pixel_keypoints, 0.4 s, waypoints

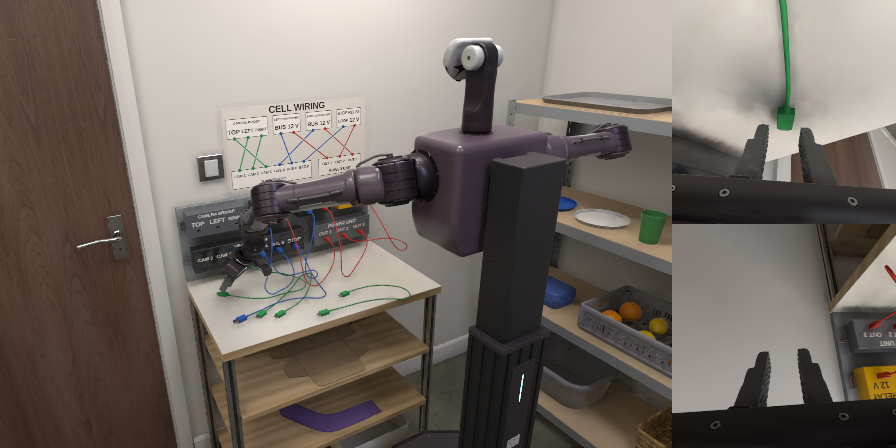R 447 -81 1791, -49 40 78, -76 25 -60, 26. L -361 203 1571, -51 72 47, -32 35 -88, 29. Base. Camera 792, -2 -93 -36

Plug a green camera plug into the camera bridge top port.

R640445500 L404562507384603507392593506 B500500500
